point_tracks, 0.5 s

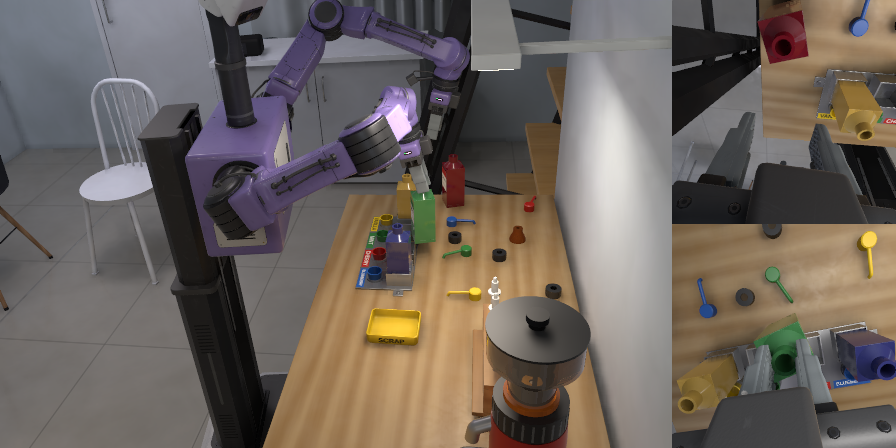R 209 -96 1495, 34 83 43, -20 52 -83, 24. L 268 -257 1701, -12 82 56, -30 51 -80, 54. Base. Camera 905, -10 -85 -51
0: (407.5, 138.6, 1.443)
1: (422.7, 179.0, 1.513)
2: (421.2, 187.5, 1.477)
10: (442.6, 87.5, 1.633)
11: (430.9, 134.2, 1.671)
12: (435.5, 123.6, 1.730)
base: (0.000, 0.000, 0.000)

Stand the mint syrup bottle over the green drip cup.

0: (389.1, 128.0, 1.507)
1: (404.5, 170.7, 1.561)
2: (401.7, 174.2, 1.545)
10: (442.4, 87.5, 1.633)
11: (430.7, 134.2, 1.671)
12: (435.3, 123.6, 1.730)
